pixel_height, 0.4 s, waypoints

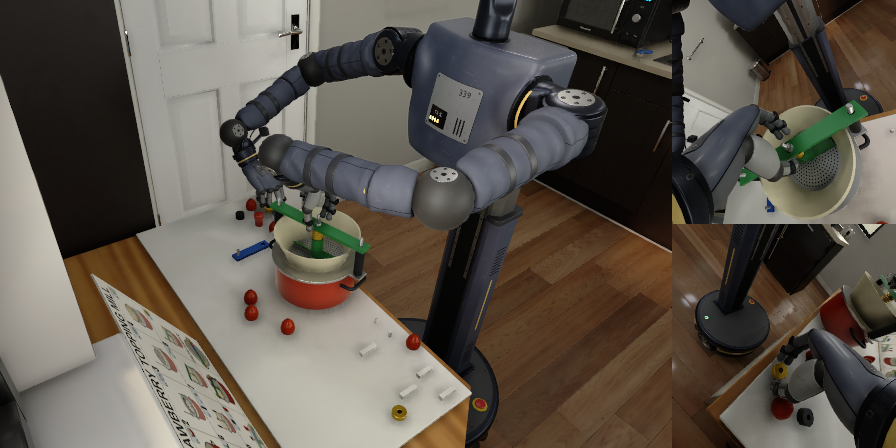R -136 801 1159, 0 100 0, 83 0 -55, 32, tips 15 23 125, 24 70 125, 6 71 125, -10 40 66, -22 39 60. L 2 633 876, 2 100 0, -59 1 -81, 41, tips 15 -18 125, 23 -74 126, 6 -74 126, -10 -42 58, -22 -41 52. Camera 827, 4 59 81, 100 -6 0

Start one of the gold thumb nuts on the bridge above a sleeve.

R268205027500500500487t500508500i500494500m500493500r500500500l500500500 L320206232500491500511t500505500i500494500m500494500r500501506l500500505
